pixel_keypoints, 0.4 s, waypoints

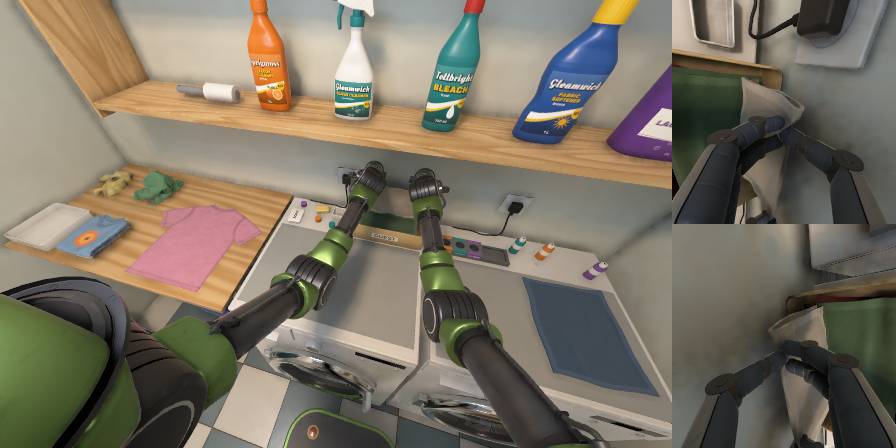R 308 -118 928, 15 17 97, -29 95 -12, 0, tips 0 -6 141, 12 6 143, -12 8 144. L 148 -150 958, 15 17 97, 16 -98 15, 0, tips 0 6 140, 12 -8 144, -12 -7 144. Base. Camera 756, 0 -69 -73

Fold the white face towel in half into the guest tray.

R585442512578458509578465507t500522486i500483491m500481490 L535431511536447508535454506t500479487i500520489m500519490 B500500500
